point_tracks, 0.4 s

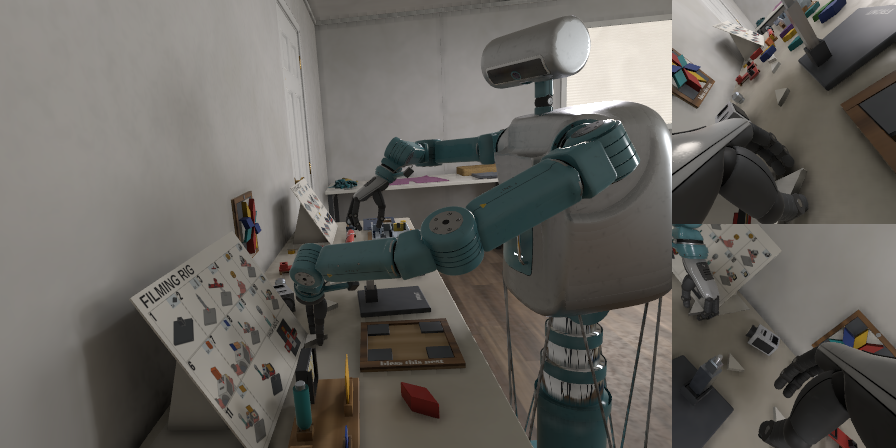R 94 1 1247, 8 98 19, -99 10 -8, 40, tips 15 19 124, 24 74 126, 7 74 125. L -41 253 1004, 8 98 19, 20 17 -97, 35, tips 15 -22 125, 24 -72 125, 6 -72 125. Base. Camera 454, -8 -98 -19
0: (364.9, 181.6, 1.224)
1: (378.2, 222.5, 1.249)
2: (357.5, 224.6, 1.244)
3: (0.015, 0.019, 0.124)
4: (0.024, 0.074, 0.126)
5: (0.007, 0.074, 0.125)
10: (312.3, 283.6, 0.982)
11: (319.1, 338.5, 0.978)
12: (315.3, 328.6, 1.031)
13: (0.015, -0.022, 0.125)
14: (0.024, -0.072, 0.125)
15: (0.006, -0.072, 0.125)
base: (0.000, 0.000, 0.000)

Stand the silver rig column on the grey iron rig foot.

0: (365.0, 181.5, 1.224)
1: (378.3, 222.4, 1.249)
2: (357.5, 224.5, 1.244)
10: (312.3, 284.0, 0.982)
11: (318.5, 337.4, 0.985)
12: (315.8, 330.4, 1.023)
13: (0.015, -0.032, 0.125)
14: (0.024, -0.063, 0.125)
15: (0.006, -0.065, 0.125)
